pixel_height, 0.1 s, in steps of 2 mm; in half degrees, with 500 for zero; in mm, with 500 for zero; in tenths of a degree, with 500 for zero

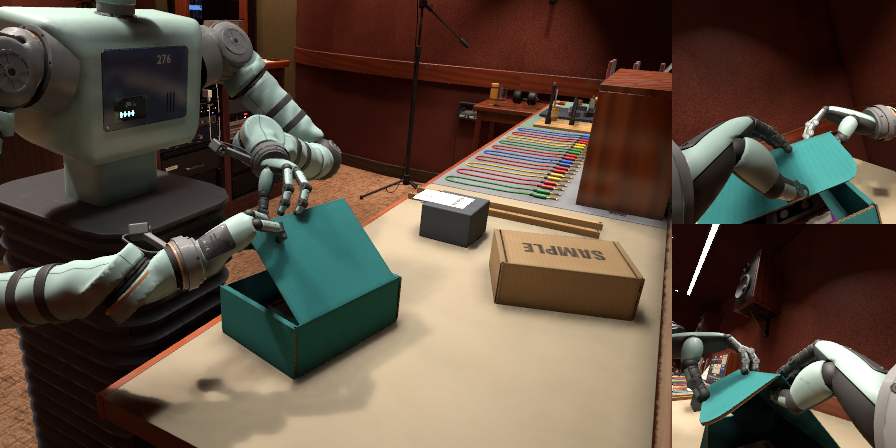R -76 296 707, 53 36 77, 69 -71 -15, 4, tips 9 28 104, 18 43 105, 2 44 106. L -76 291 778, -5 68 -74, -68 51 52, 50, tips 9 -5 105, 18 -57 105, 3 -77 105. Base. Camera 1278, 2 36 93, 100 -4 0

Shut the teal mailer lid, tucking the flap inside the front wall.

R269235489499499501496t506527487i498480489m502488494 L280216492500509499485t504482499i500492501m501504500 B500500500
